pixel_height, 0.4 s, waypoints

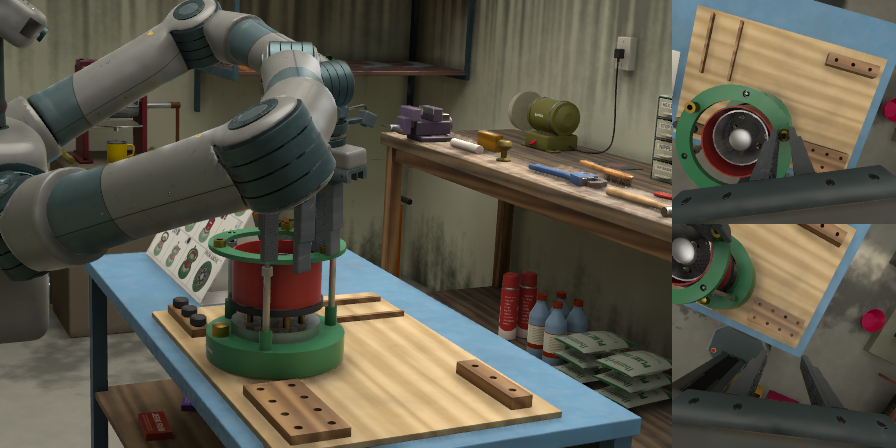R -55 379 1448, 0 100 0, 66 0 -75, 60. L 0 418 1691, 3 100 9, 75 3 -66, 19. Base. Camera 646, 1 22 98, 100 -4 0

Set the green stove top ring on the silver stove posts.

R284257267 L325249219501500501481 B500500500
